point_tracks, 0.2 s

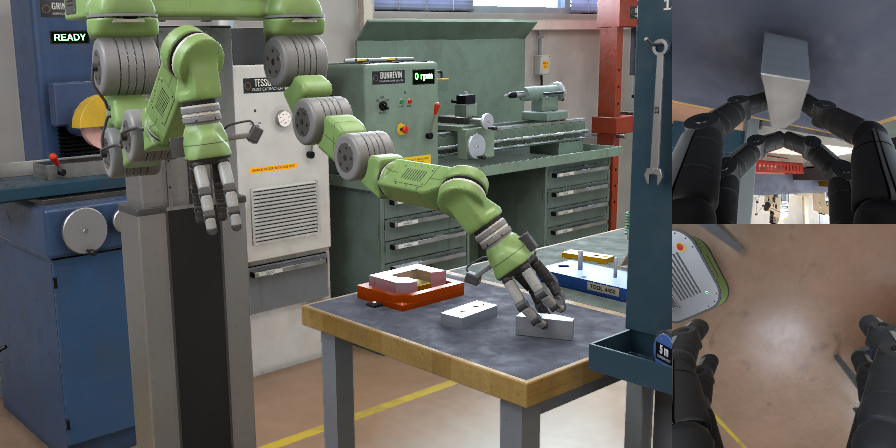R -185 -7 1352, 13 98 15, 26 11 -96, 126, tips 18 -74 147, 18 74 147, -18 74 147, -18 -74 147. L 364 149 1461, 58 81 -10, 41 -19 89, 21, tips 18 19 146, 18 -18 146, -18 -4 141, -18 5 141. Base. Camera 476, -3 -98 -19
0: (204.4, 141.6, 1.334)
1: (210.3, 213.6, 1.422)
2: (222.5, 223.3, 1.282)
3: (0.018, -0.074, 0.147)
4: (0.018, 0.074, 0.147)
5: (-0.018, 0.074, 0.147)
6: (-0.018, -0.074, 0.147)
10: (508.1, 253.8, 1.473)
11: (553.2, 308.2, 1.480)
12: (548.6, 315.0, 1.443)
13: (0.018, 0.019, 0.146)
14: (0.018, -0.018, 0.146)
15: (-0.018, -0.004, 0.141)
16: (-0.018, 0.005, 0.141)
base: (0.000, 0.000, 0.000)

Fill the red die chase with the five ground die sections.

0: (204.5, 141.9, 1.333)
1: (210.4, 213.9, 1.421)
2: (222.7, 223.6, 1.281)
10: (507.8, 244.0, 1.470)
11: (552.4, 299.7, 1.469)
12: (549.5, 303.8, 1.446)
13: (0.018, -0.017, 0.126)
14: (0.018, 0.029, 0.114)
15: (-0.018, 0.027, 0.119)
16: (-0.018, -0.026, 0.119)
